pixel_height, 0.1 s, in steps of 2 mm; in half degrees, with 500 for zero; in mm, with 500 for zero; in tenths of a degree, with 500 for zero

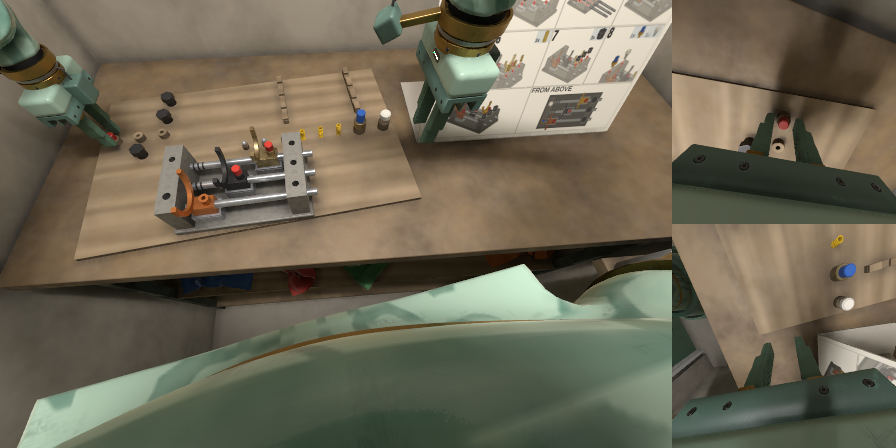R 138 285 294, -1 100 0, -15 0 99, 30. L -459 378 367, 0 100 0, -15 0 99, 27. Base. Camera 1252, 0 91 41, 100 0 0

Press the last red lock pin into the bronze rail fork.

R424124484500500500500 L108133437500500500473 B500500500
